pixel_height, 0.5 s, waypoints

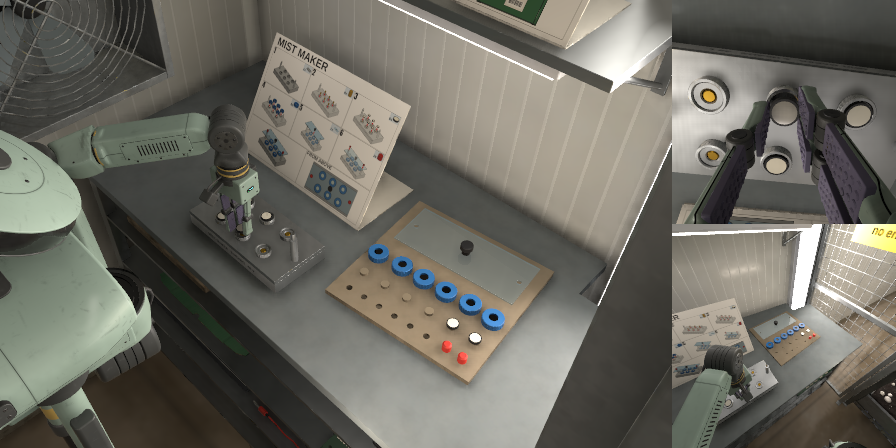R -201 995 986, 0 100 0, -78 0 62, 23. Camera 1074, 0 71 70, 100 0 0

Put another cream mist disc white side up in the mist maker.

R241224073500500500494
